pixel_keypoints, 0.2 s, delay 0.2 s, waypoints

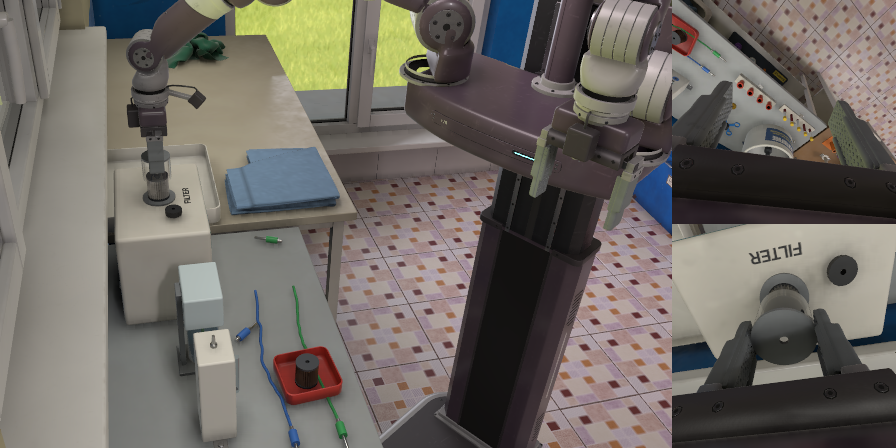R -357 -129 1442, -7 83 56, 25 55 -79, 55. L 307 -29 931, -6 83 55, 73 41 -54, 94. Base. Camera 1019, 6 -83 -55

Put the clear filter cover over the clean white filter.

R317341512320409510322435514 L761337500778492500698439500 B500500500
